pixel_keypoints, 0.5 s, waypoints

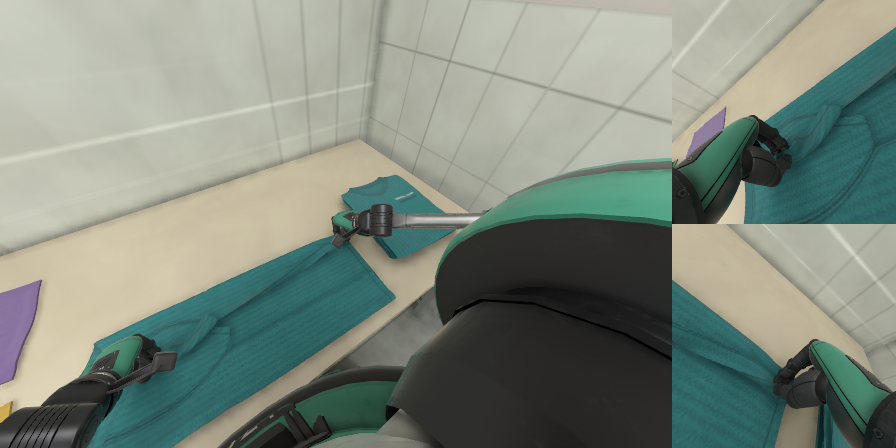R 14 47 691, -8 61 79, -56 -68 47, 0, tips 16 39 125, 21 51 126, 8 50 126, -12 47 121, -27 49 109. L -358 281 445, -3 66 75, 57 63 -54, 0, tips 17 -47 120, 20 -60 125, 5 -57 124, -12 -53 122, -28 -55 109. Base. Head -34 46. Camera 1382, 3 -67 -74

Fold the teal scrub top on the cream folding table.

R509487503506528502503521502t504537480i497478489m497490494l500500500 L284699523326725518325711518t502480489i500519492m500508496r500500500l500499500
